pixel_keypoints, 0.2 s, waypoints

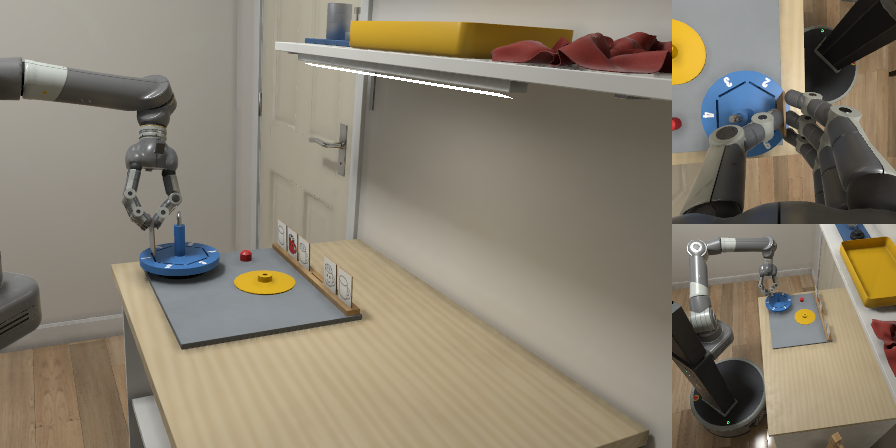R -406 -13 1346, 2 99 -16, -92 -5 -40, 0, tips 0 -13 175, 30 9 178, 0 9 178, -30 9 178. Base. Camera 541, 5 -95 -29

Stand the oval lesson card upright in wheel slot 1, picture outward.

R321415501323494504310492502t500504498i500498499m500496498r500498499 B500500500
